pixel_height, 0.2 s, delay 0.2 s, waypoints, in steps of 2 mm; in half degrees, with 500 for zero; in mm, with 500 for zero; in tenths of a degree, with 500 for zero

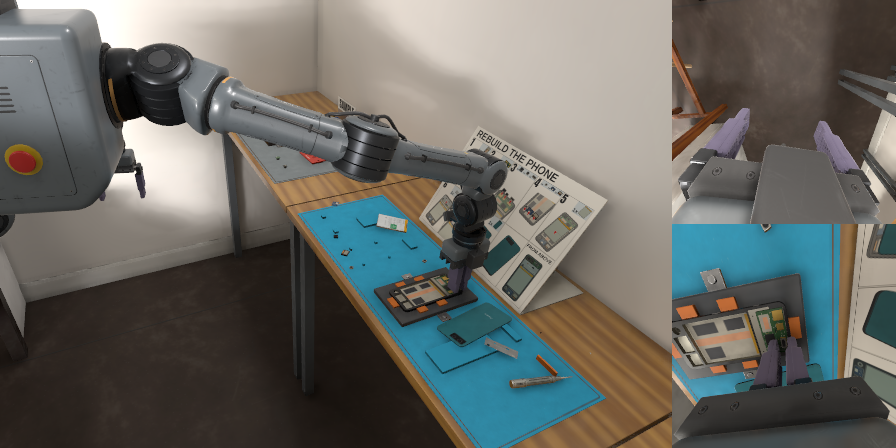R 298 718 857, 0 100 0, 90 0 44, 12. L -566 682 1167, 0 100 0, 98 0 18, 94. Base. Camera 1572, 2 55 84, 100 -3 0

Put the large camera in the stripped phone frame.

R457282429500500500500 L122192445 B500500500
